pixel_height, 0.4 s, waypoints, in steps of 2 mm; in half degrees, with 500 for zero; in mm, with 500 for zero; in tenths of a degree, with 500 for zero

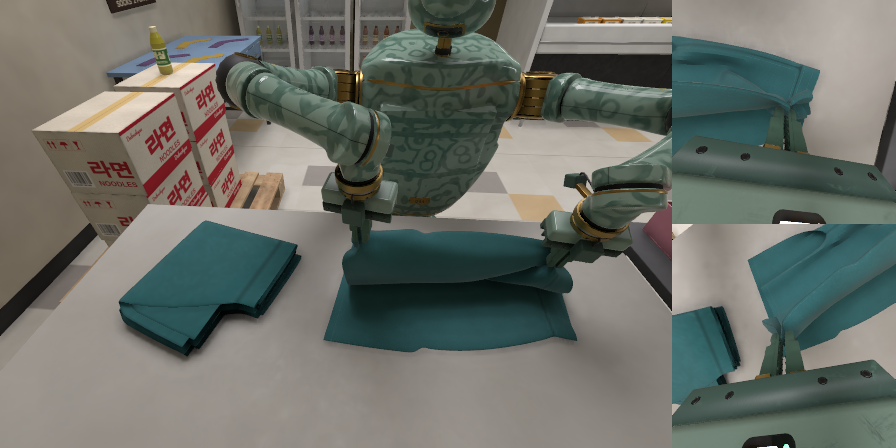R 39 396 438, 7 98 17, 94 -1 -33, 6. L 411 460 429, 8 96 27, 97 0 -26, 4. Base. Camera 1387, -1 65 76, 100 2 0

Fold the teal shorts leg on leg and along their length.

R356265473505498499499 L555279451509499498497 B500500500
